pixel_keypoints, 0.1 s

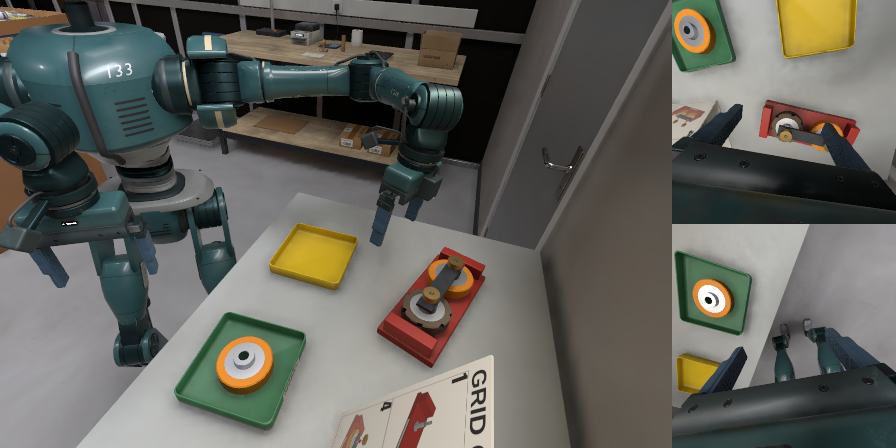R -336 69 501, -4 79 61, -97 12 -22, 110. L 106 2 606, -17 81 57, 63 -35 69, 110. Base. Camera 583, 4 -79 -61

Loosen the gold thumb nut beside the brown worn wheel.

R237469501 L580413486581482490544528496 B500500500
